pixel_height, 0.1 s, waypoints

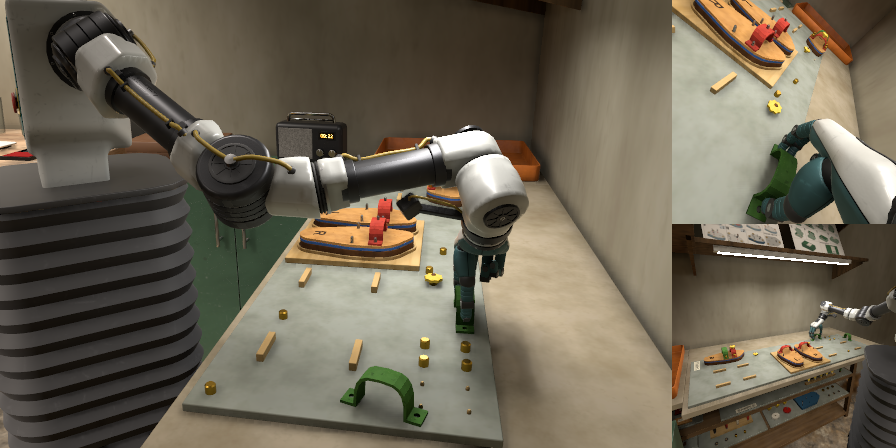R 192 386 761, 0 100 0, 18 0 98, 60, tips 15 6 125, 24 81 126, 7 82 125, -10 40 63, -21 40 57. Base. Camera 429, 0 33 94, 100 1 0

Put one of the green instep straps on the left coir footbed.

R465286063500500500485t500509500i500494500m500496499r500500497l500500497 B500500500
